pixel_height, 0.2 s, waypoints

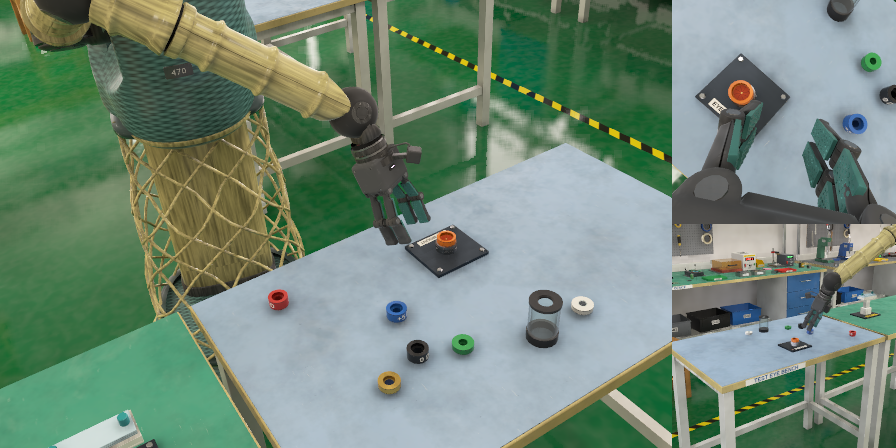R 57 755 1020, 35 91 -23, -56 0 -83, 60. Base. Camera 852, -6 59 81, 100 9 0

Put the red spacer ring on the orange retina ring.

R378232099501507501500
